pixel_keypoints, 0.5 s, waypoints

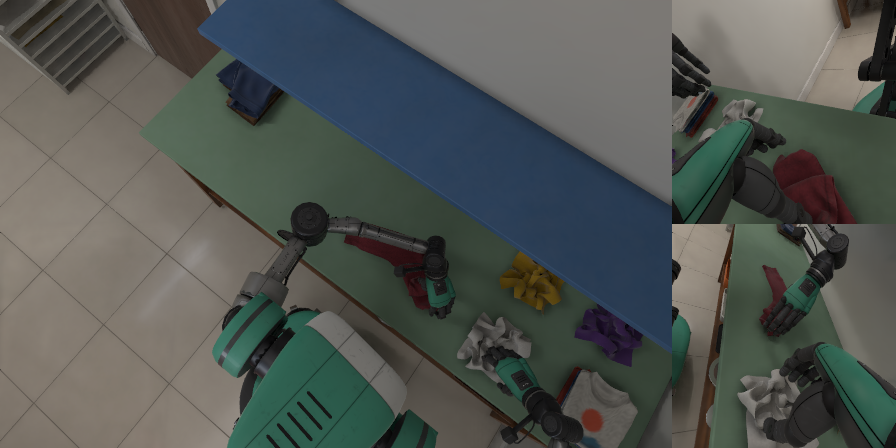R 411 386 1010, 0 28 96, -38 -89 26, 56, tips 15 12 124, 21 82 125, 4 82 125, -12 82 122, -28 84 109. L 272 218 1154, -1 25 97, -32 -92 23, 91, tips 15 7 124, 21 -96 127, 4 -101 126, -13 -101 122, -27 -100 105. Base. Camera 1219, 0 -27 -96

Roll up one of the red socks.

R676725500662739501650700499t500499500i500500500m500500500r500500500l499500500 L598605526581581524595637524t500500500i500496499m500500500r500500500l500499500 B500500500
